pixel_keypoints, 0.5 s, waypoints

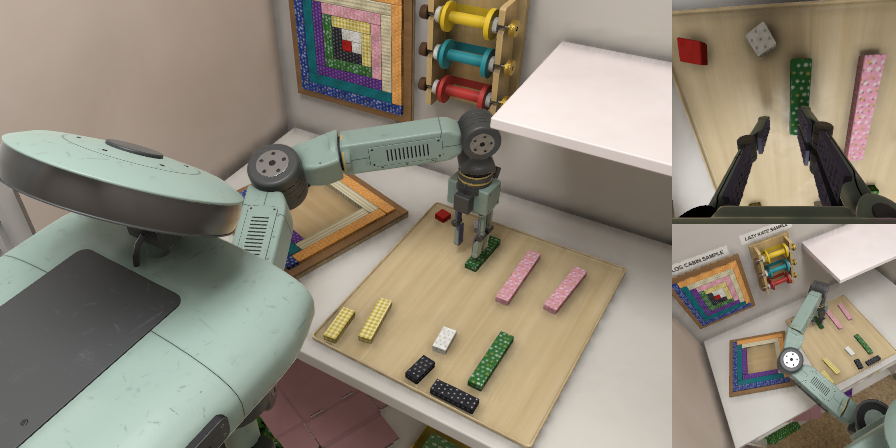R 264 32 1341, 6 78 63, 78 36 -51, 35. Base. Camera 939, -6 -77 -63

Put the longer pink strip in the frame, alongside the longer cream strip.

R691479460670545462698560463
